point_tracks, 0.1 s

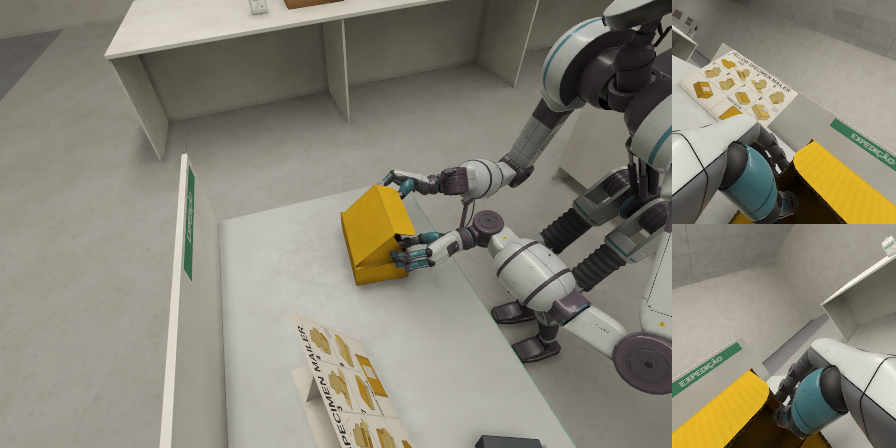R 143 -77 1176, -75 65 -14, -63 -64 44, 2, tips 21 46 154, 30 72 155, 6 66 154. L 179 74 1026, -88 6 47, 36 -55 75, 28, tips 21 -34 153, 29 -85 153, 6 -79 154. Base. Camera 904, -8 -70 -71
0: (405.7, 175.9, 1.193)
1: (381.3, 201.2, 1.171)
2: (376.7, 197.1, 1.181)
3: (0.021, 0.046, 0.154)
4: (0.030, 0.072, 0.155)
5: (0.006, 0.066, 0.154)
10: (441.2, 247.7, 0.969)
11: (400.0, 244.0, 1.044)
12: (396.0, 254.1, 1.008)
13: (0.021, -0.034, 0.153)
14: (0.029, -0.085, 0.153)
15: (0.006, -0.079, 0.154)
base: (0.000, 0.000, 0.000)

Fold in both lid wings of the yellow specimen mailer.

0: (405.6, 176.4, 1.192)
1: (381.3, 201.8, 1.171)
2: (376.9, 198.0, 1.180)
3: (0.022, 0.056, 0.151)
4: (0.030, 0.061, 0.152)
5: (0.006, 0.063, 0.153)
10: (441.0, 247.7, 0.969)
11: (399.8, 244.3, 1.043)
12: (396.1, 253.8, 1.009)
13: (0.021, -0.036, 0.153)
14: (0.029, -0.083, 0.153)
15: (0.006, -0.080, 0.154)
